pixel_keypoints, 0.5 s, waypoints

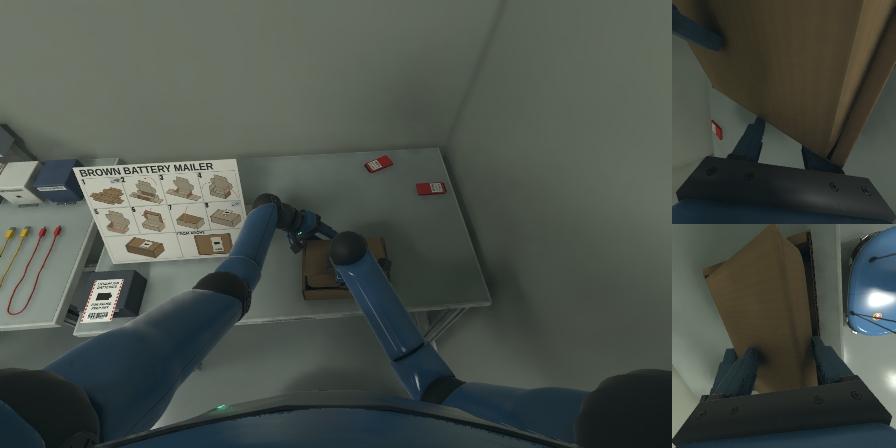R 22 117 858, -1 29 96, 3 96 -29, 74. L -28 45 974, 66 39 64, -75 38 54, 50. Base. Head 0 57. Camera 896, 0 -54 -84

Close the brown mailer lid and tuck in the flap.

R508548529507548526508601501 L460498501481527501498515501 B500500500 E500500
